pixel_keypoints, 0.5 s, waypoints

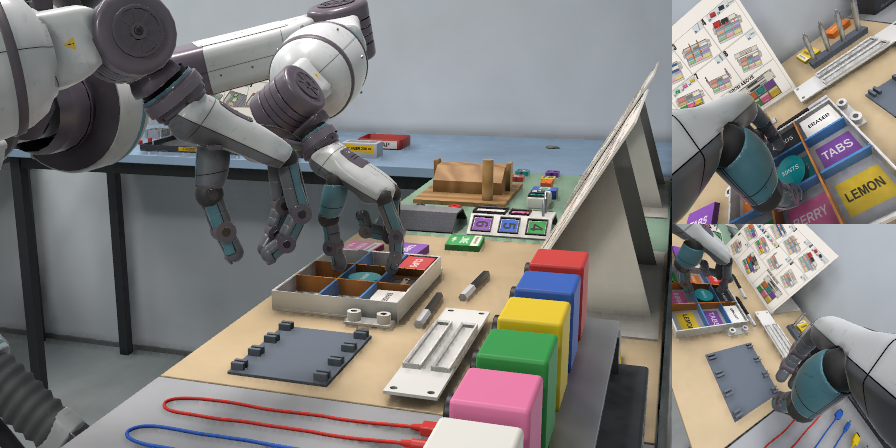R -92 21 997, 2 97 23, 97 -8 24, 16, tips 21 40 154, 30 76 154, 6 76 155. L 42 51 1315, 5 98 22, -93 -3 36, 36, tips 21 -19 153, 22 -97 155, 9 -54 86. Base. Camera 406, -2 -97 -23

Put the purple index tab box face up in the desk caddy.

R409363500396530499433526501t500499500m500500500 L526411500510534501550537500t500501500i499500500m500500507 B500500500
